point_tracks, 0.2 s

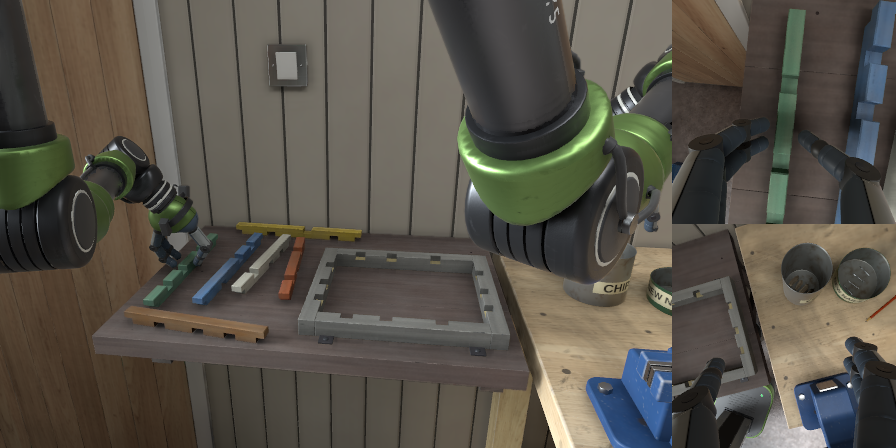R 368 -18 715, 10 77 63, 95 12 -29, 126, tips 0 -75 146, 12 74 147, -12 74 147. L -302 69 1002, 1 74 67, 99 9 -11, 31, tips 0 24 145, 12 -24 146, -12 -24 146. Base. Camera 464, -1 -93 -37
0: (613.3, 137.0, 0.639)
1: (537.5, 204.8, 0.736)
2: (649.6, 216.1, 0.694)
3: (0.000, -0.075, 0.146)
4: (0.012, 0.074, 0.147)
5: (-0.012, 0.074, 0.147)
10: (171.4, 212.3, 0.922)
11: (197.0, 258.6, 1.000)
12: (172.9, 256.1, 1.005)
13: (0.000, 0.024, 0.145)
14: (0.012, -0.024, 0.146)
15: (-0.012, -0.024, 0.146)
base: (0.000, 0.000, 0.000)

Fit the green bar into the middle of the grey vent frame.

0: (613.5, 137.1, 0.639)
1: (537.6, 204.9, 0.736)
2: (649.7, 216.2, 0.694)
10: (172.6, 218.7, 0.926)
11: (196.6, 264.2, 1.004)
12: (175.0, 261.9, 1.009)
13: (0.000, 0.020, 0.144)
14: (0.012, -0.022, 0.146)
15: (-0.012, -0.022, 0.146)
